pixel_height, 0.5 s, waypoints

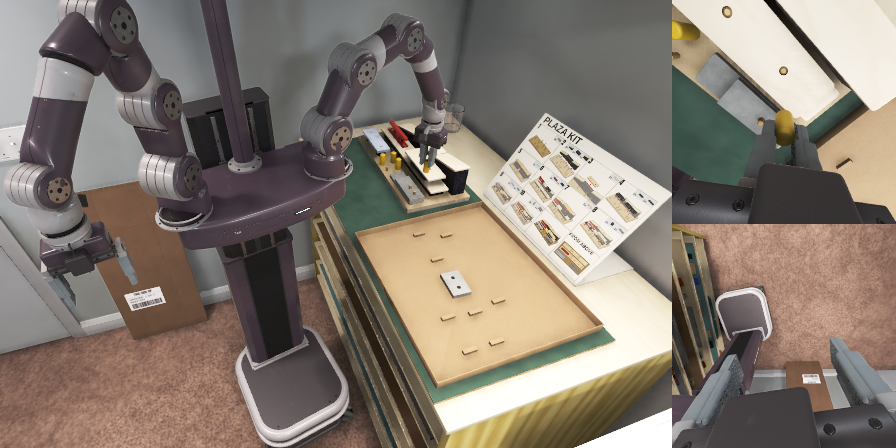R -437 567 480, 0 100 0, -88 0 -47, 94. L 290 760 1166, 1 100 -1, 78 -1 -62, 20. Base. Camera 919, -1 66 75, 100 2 0

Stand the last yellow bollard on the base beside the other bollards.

R101285352 L394151127501508501480 B500500500
